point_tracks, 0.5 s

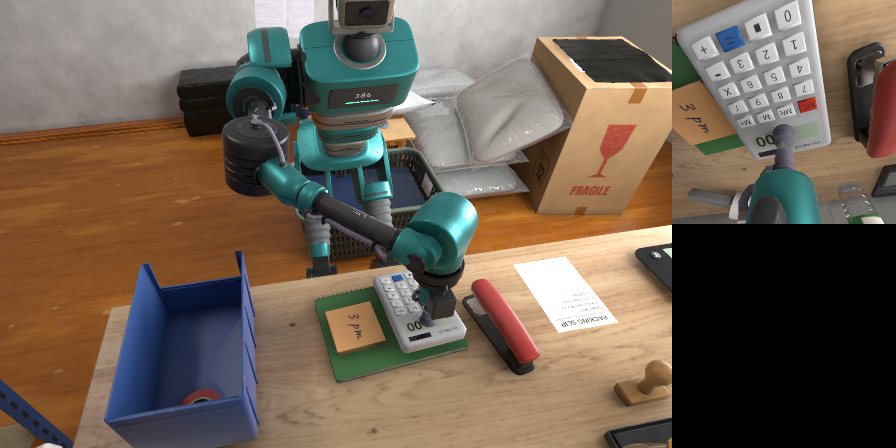R 138 145 621, 4 78 63, 98 -15 13, 0. Camera 574, -2 -74 -67
0: (436.0, 262.2, 0.545)
1: (420.4, 320.6, 0.620)
2: (433.1, 318.2, 0.622)

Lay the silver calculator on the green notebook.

0: (433.9, 270.2, 0.554)
1: (418.7, 326.7, 0.629)
2: (431.2, 324.2, 0.631)
